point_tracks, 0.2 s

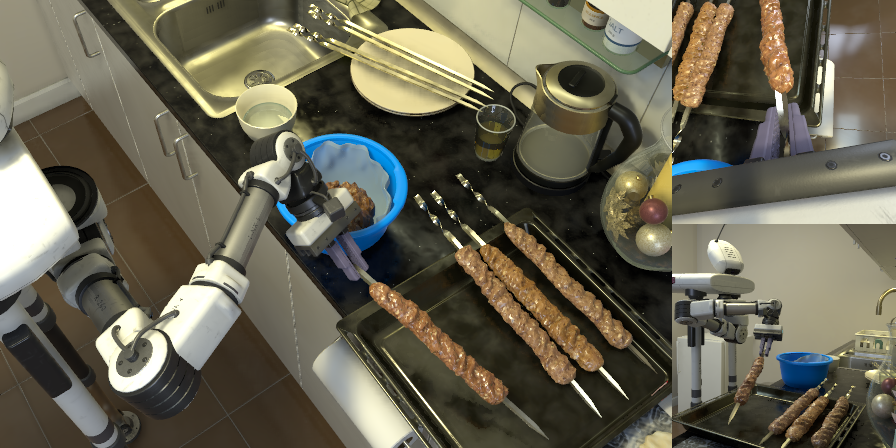R 32 71 1149, 53 77 36, -62 64 -46, 11. Camera 1130, -1 -58 -82
0: (314.4, 208.7, 1.107)
1: (360.9, 260.9, 1.157)
2: (348.9, 274.0, 1.142)

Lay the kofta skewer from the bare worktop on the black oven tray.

0: (319.1, 215.8, 1.121)
1: (362.9, 269.0, 1.169)
2: (355.5, 277.4, 1.160)
